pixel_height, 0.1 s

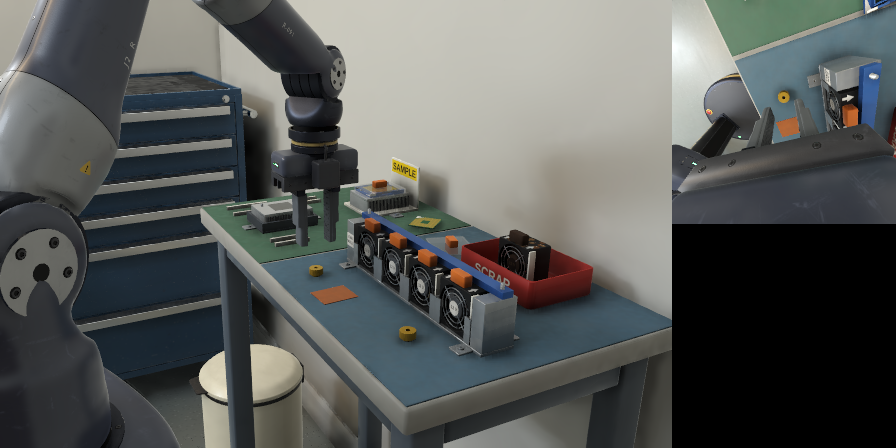R -29 320 892, 0 100 -1, 90 0 44, 32. Base. Camera 382, 0 32 95, 100 0 0

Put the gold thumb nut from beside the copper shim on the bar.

R315241052500500500497
